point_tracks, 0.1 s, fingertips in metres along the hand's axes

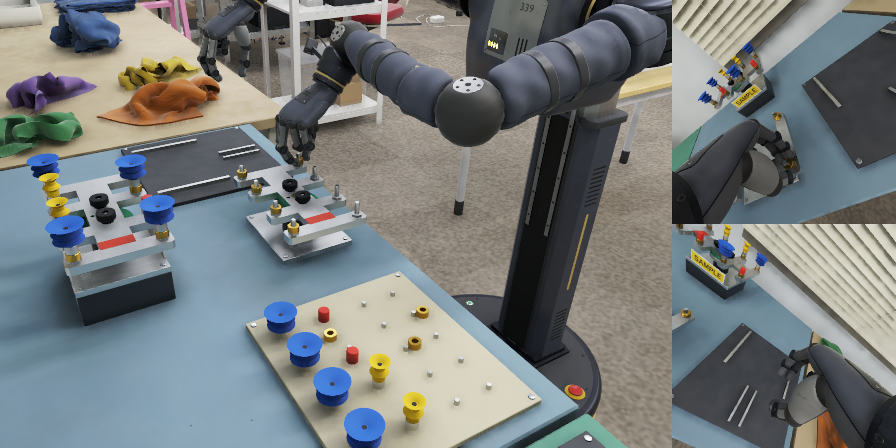R -217 -308 1203, 0 85 52, -87 25 -42, 37, tips 15 21 124, 24 72 125, 6 73 125, -10 40 66, -21 39 59. L -70 -126 1095, 0 85 53, 82 -30 48, 11, tips 14 -32 124, 24 -59 126, 6 -58 125, -10 -43 56, -22 -42 51. Base. Camera 547, 1 -85 -52
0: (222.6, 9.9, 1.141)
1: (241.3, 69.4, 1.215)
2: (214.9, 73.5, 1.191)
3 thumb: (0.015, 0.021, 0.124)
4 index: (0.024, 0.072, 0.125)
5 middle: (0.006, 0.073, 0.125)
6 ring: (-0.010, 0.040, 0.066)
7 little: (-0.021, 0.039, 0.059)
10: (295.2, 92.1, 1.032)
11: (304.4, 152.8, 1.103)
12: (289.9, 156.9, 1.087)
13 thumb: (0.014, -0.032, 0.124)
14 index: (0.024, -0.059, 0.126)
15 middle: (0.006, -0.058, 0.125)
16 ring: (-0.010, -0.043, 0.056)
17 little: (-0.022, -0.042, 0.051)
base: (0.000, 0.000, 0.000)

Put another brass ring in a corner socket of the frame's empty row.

0: (222.6, 9.8, 1.141)
1: (241.3, 69.4, 1.215)
2: (214.8, 73.5, 1.191)
4 index: (0.024, 0.073, 0.125)
5 middle: (0.006, 0.073, 0.126)
7 little: (-0.021, 0.040, 0.059)
10: (295.0, 90.0, 1.030)
11: (305.1, 150.7, 1.102)
12: (288.9, 155.3, 1.085)
13 thumb: (0.014, -0.030, 0.124)
14 index: (0.024, -0.062, 0.125)
15 middle: (0.006, -0.061, 0.125)
16 ring: (-0.010, -0.043, 0.055)
